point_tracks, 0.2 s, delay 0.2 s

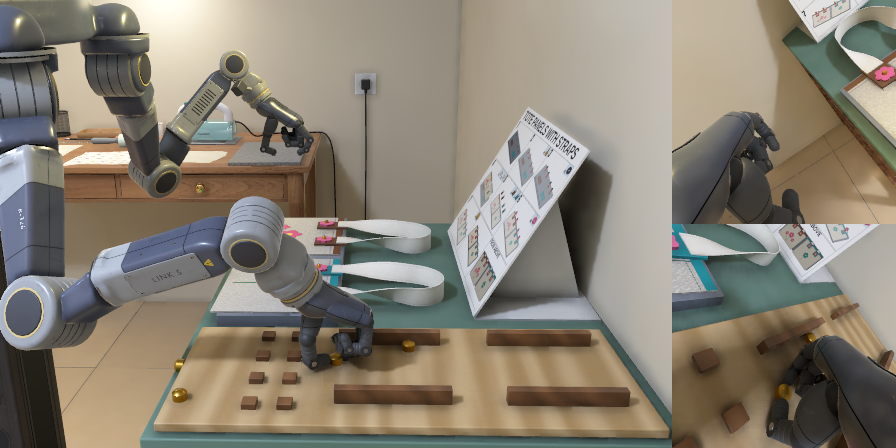R 2 187 933, 2 95 30, 88 -16 44, 7, tips 18 30 106, 18 62 108, 6 44 74, -10 40 66, -21 39 59. L -113 -155 1628, 2 95 30, -100 0 6, 30, tips 16 -16 107, 16 -78 108, 6 -44 74, -10 -40 66, -21 -39 60. Base. Camera 473, -1 -95 -30
0: (335.0, 280.5, 0.896)
1: (327.2, 367.2, 0.927)
2: (345.5, 362.1, 0.939)
3: (0.018, 0.030, 0.106)
4: (0.018, 0.062, 0.108)
5: (0.006, 0.044, 0.074)
6: (-0.010, 0.040, 0.066)
7: (-0.021, 0.039, 0.059)
10: (283.8, 103.8, 1.592)
11: (275.2, 156.0, 1.630)
12: (296.7, 155.8, 1.627)
13: (0.016, -0.016, 0.107)
14: (0.016, -0.078, 0.108)
15: (0.006, -0.044, 0.074)
16: (-0.010, -0.040, 0.066)
17: (-0.021, -0.039, 0.060)
base: (0.000, 0.000, 0.000)

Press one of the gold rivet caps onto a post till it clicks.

0: (335.0, 280.5, 0.896)
1: (328.7, 366.7, 0.927)
2: (344.0, 362.5, 0.938)
3: (0.018, 0.034, 0.105)
4: (0.019, 0.057, 0.106)
5: (0.006, 0.044, 0.072)
6: (-0.010, 0.040, 0.064)
7: (-0.021, 0.039, 0.057)
10: (283.8, 103.7, 1.592)
11: (275.1, 156.0, 1.630)
12: (296.7, 155.8, 1.627)
13: (0.016, -0.015, 0.107)
